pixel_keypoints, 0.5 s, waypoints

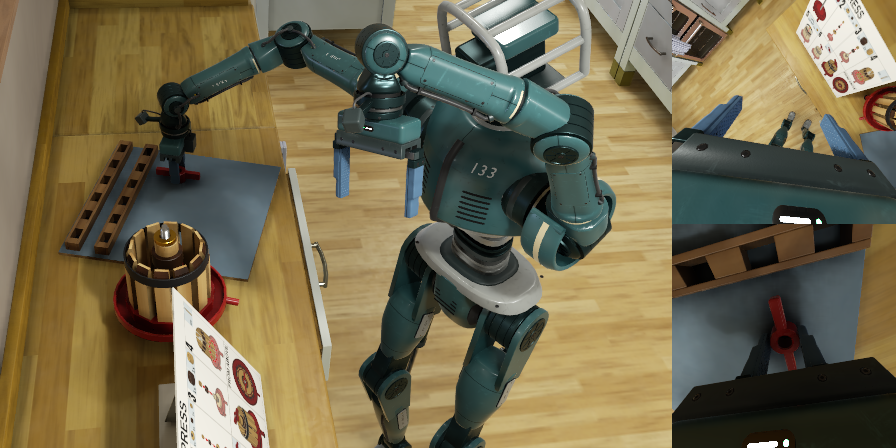R -379 -123 2022, -7 74 67, 12 -66 74, 38. L 57 -37 1192, -1 93 38, -78 -25 58, 110. Base. Camera 2239, 7 -74 -67

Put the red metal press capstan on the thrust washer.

R339352492341418500343410486 L542336500
